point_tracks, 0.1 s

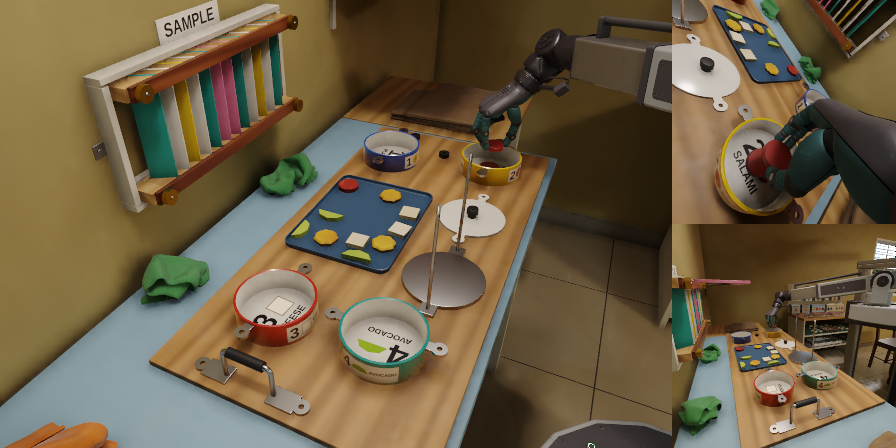R 362 -187 1198, 3 82 58, -100 7 -5, 33, tips 15 19 122, 24 67 123, 6 68 123, -8 29 66, -17 31 59. Base. Camera 640, -2 -81 -58
0: (500.6, 91.3, 1.129)
1: (503.8, 140.8, 1.200)
2: (481.0, 142.2, 1.197)
3: (0.015, 0.019, 0.122)
4: (0.024, 0.067, 0.123)
5: (0.006, 0.068, 0.123)
6: (-0.008, 0.029, 0.066)
7: (-0.017, 0.031, 0.059)
base: (0.000, 0.000, 0.000)

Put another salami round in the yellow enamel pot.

0: (498.1, 101.8, 1.142)
1: (498.4, 150.4, 1.212)
2: (482.1, 151.3, 1.210)
3: (0.015, 0.027, 0.121)
4: (0.024, 0.063, 0.122)
5: (0.006, 0.064, 0.122)
6: (-0.008, 0.030, 0.064)
7: (-0.017, 0.031, 0.060)
